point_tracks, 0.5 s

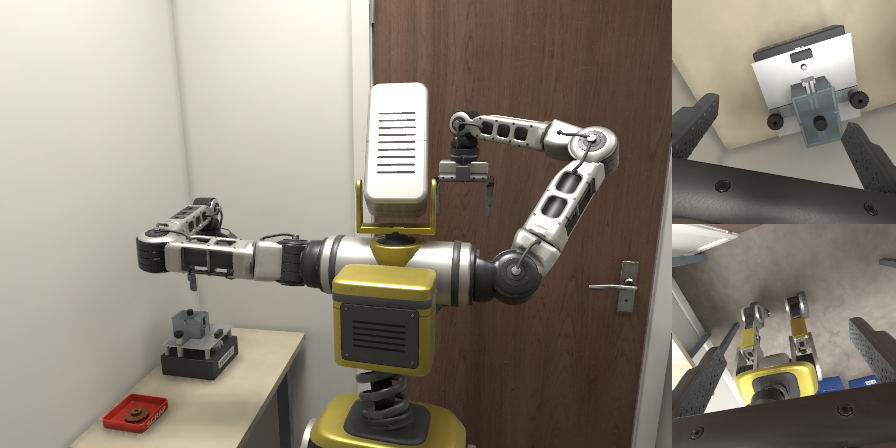R 308 -33 1175, 2 97 23, 96 4 -29, 110. L -351 161 1365, 3 97 23, -69 19 -70, 110. Base. Camera 707, -2 -97 -23
0: (462.9, 160.1, 1.148)
1: (434.1, 208.4, 1.194)
2: (489.0, 210.4, 1.156)
10: (207.7, 238.9, 1.337)
11: (190.9, 286.0, 1.319)
12: (230.8, 273.7, 1.410)
base: (0.000, 0.000, 0.000)

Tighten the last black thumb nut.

done
